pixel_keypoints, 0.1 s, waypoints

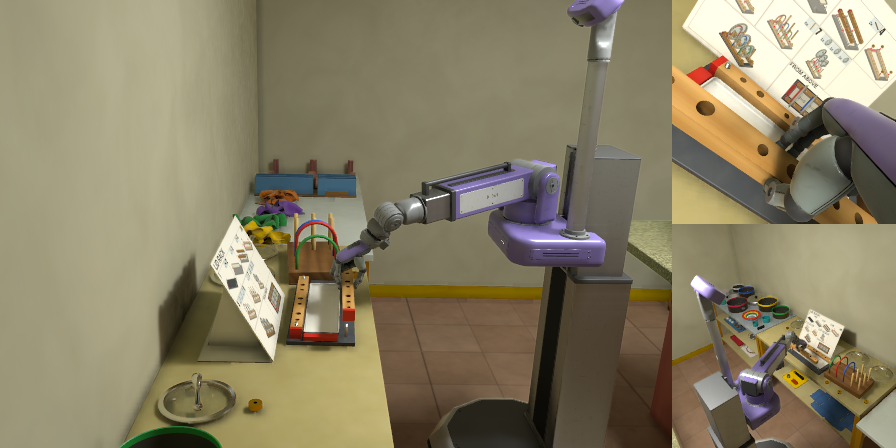R 34 174 1847, -2 96 30, -100 -2 0, 27, tips 15 27 121, 24 69 123, 6 69 123, -8 28 64, -17 31 56. Base. Camera 1659, 2 -96 -29

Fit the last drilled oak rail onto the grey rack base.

R511528509516586509505586509t502517494i499491498m500490497r500500498l500500501
